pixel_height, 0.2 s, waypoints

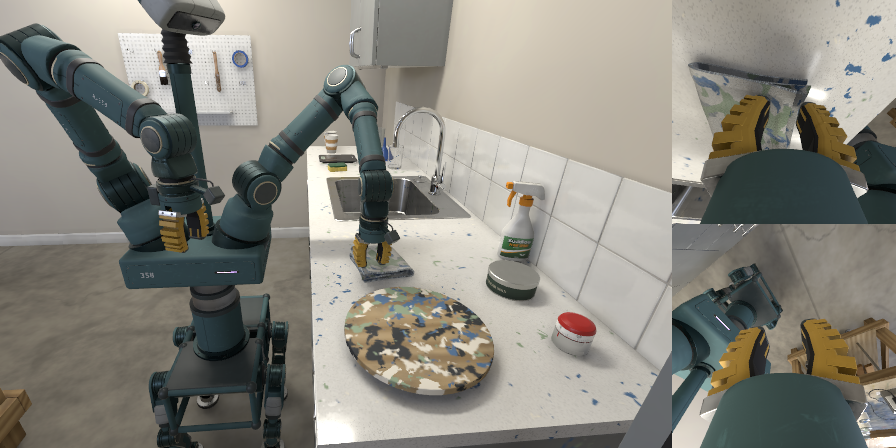R -285 300 588, 0 100 0, -26 0 -97, 38. L 95 436 745, 1 100 1, -97 1 -25, 32. Camera 486, 0 41 91, 100 -1 0

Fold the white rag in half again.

R187238186500500500498 L370266030500500500498
